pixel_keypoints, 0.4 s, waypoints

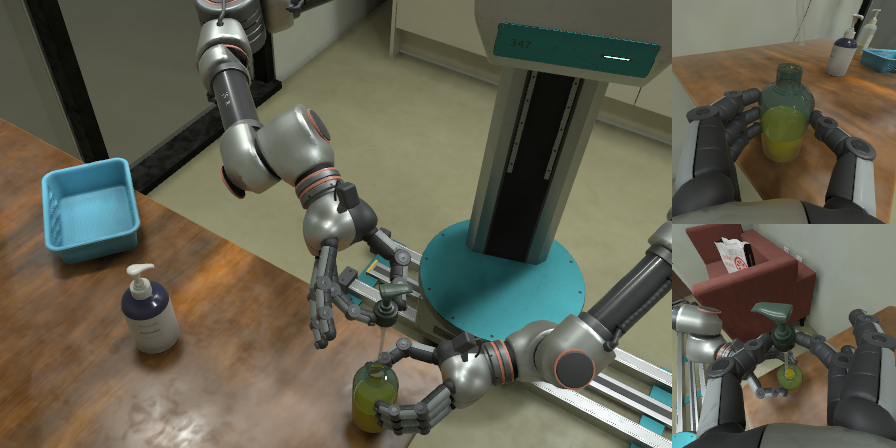R 53 96 765, 45 86 -25, -87 35 -34, 23, tips 0 -21 145, 23 78 145, 0 19 146, -23 78 145. L 64 229 895, -97 24 2, -16 -71 69, 54, tips 0 38 144, 23 -34 146, 0 -34 146, -23 -33 147. Base. Camera 871, 0 -69 -72

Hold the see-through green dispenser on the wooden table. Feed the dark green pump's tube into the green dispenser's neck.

R498504501553628499534642506t500512496i500501500m500483493r500501500 L630717499541719494550775505t500472493i500517496m500516497r500515496 B500501500
